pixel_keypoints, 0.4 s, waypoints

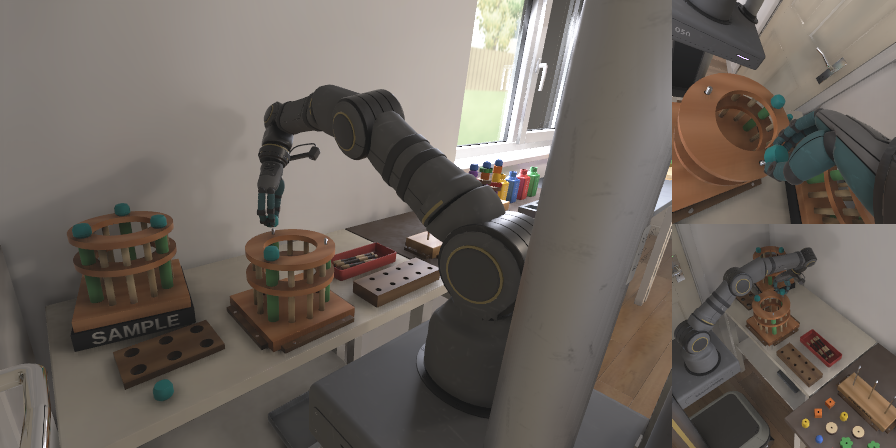R -132 -12 763, -3 94 34, -21 33 -92, 21, tips 13 21 104, 20 55 105, 6 55 105. Base. Camera 442, 3 -94 -34

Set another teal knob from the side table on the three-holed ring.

R434407504438490496434496514t499505499i499498499m500495499 B500500500
